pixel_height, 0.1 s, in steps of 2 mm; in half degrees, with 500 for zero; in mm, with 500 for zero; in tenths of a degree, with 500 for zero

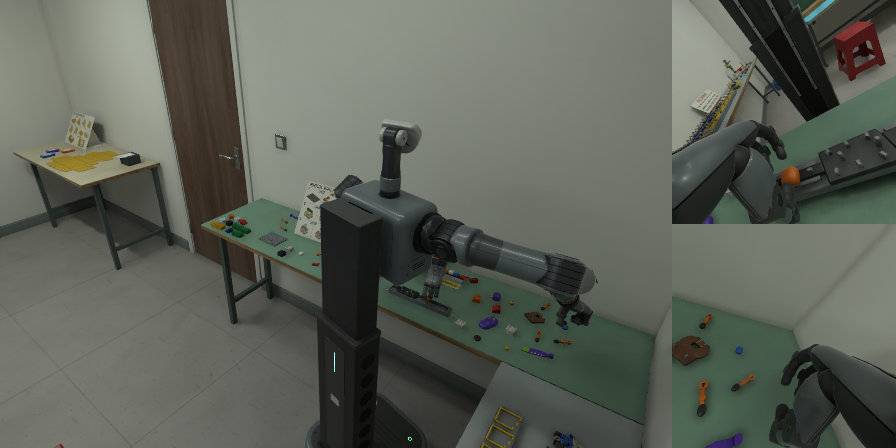R 800 966 1101, -1 100 0, 97 1 23, 13, tips 17 26 107, 26 67 109, 6 44 75, -13 41 67. L 383 1059 1382, 0 100 0, 39 0 92, 18, tips 17 -22 108, 26 -71 109, 6 -44 74, -13 -40 67. Base. Camera 1889, 0 46 89, 100 0 0

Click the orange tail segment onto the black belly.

R568324461500500500499t500500500i500500500m500500500r500500500 L428295417500500500500t500500500i500500500m500500500r500500500
